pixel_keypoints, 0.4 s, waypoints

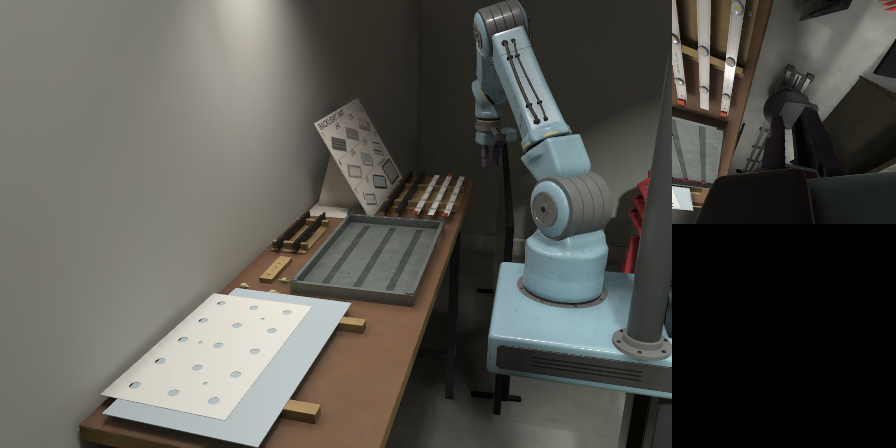R 411 -168 1660, 4 93 35, 95 -15 27, 22. Base. Camera 583, -3 -94 -35

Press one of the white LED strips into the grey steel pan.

R630362547621424552636424541 B500500500
